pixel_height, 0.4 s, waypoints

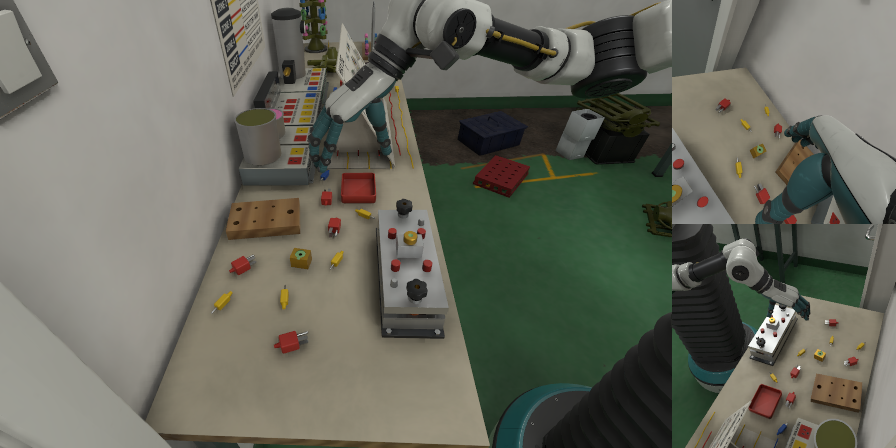R 18 315 519, 0 100 0, -94 0 -35, 96, tips 15 -12 123, 21 106 124, 4 106 125, -13 107 122, -28 104 102. Base. Camera 550, -3 67 74, 100 4 0

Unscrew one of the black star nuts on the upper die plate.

R374161200500488499500 B500500500
